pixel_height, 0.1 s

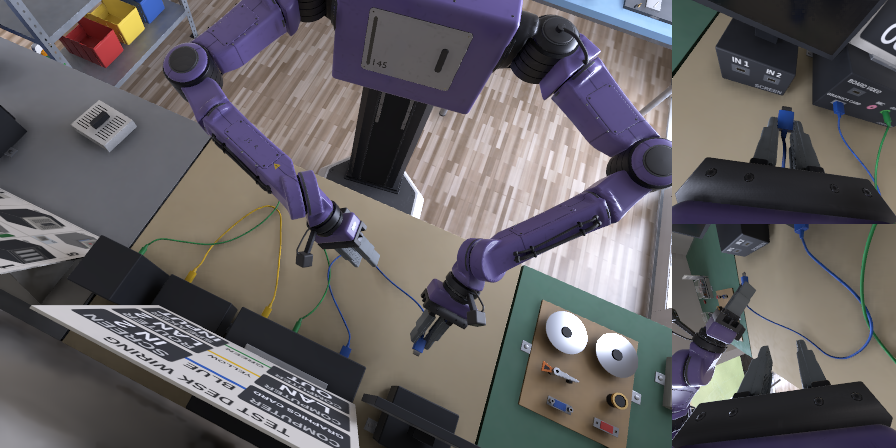R 105 736 239, 62 71 -33, -70 69 18, 36. L 228 792 87, -43 66 -62, -89 -20 42, 20. Base. Camera 869, 6 92 39, 100 -6 0

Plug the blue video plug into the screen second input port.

R346250139479496516500 L422362049486498481481 B500500500
